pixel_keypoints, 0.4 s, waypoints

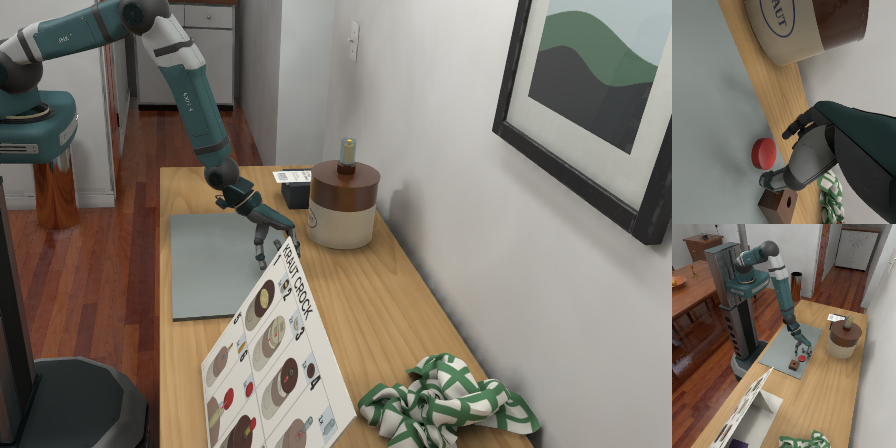R -127 85 1408, 9 100 2, 93 -9 35, 39, tips 15 9 125, 15 84 125, 7 43 74. Base. Camera 775, 8 -89 -46

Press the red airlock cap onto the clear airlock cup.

R438487506431567507454564505t500505500i500495500m500500500 B500500500
